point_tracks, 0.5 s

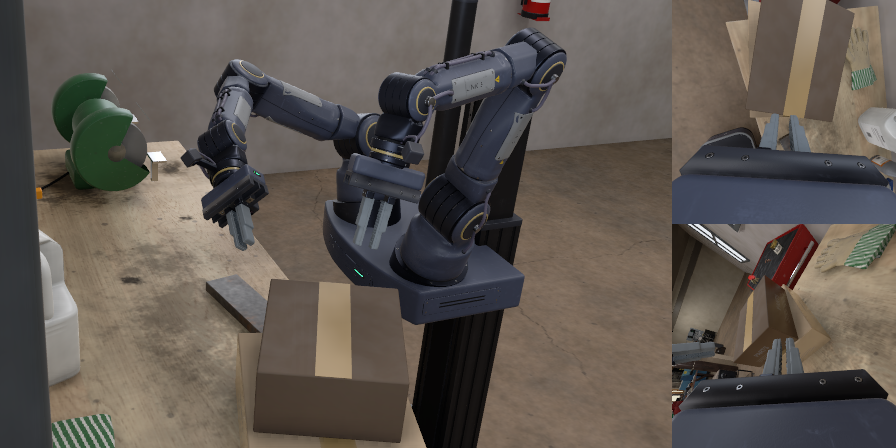R -151 26 1403, 24 76 -60, -76 53 37, 6. L 47 23 1305, -27 96 9, -94 -25 -21, 15. Camera 851, 9 -90 -43
0: (230.8, 185.1, 1.476)
1: (248.8, 234.6, 1.399)
2: (237.3, 243.0, 1.408)
10: (387.7, 162.4, 1.295)
11: (355.2, 235.3, 1.302)
12: (376.5, 240.9, 1.309)

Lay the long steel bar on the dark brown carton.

0: (220.6, 178.1, 1.546)
1: (242.2, 211.9, 1.442)
2: (230.7, 249.3, 1.524)
10: (337.5, 158.5, 1.354)
11: (291.6, 229.3, 1.347)
12: (361.3, 236.6, 1.385)
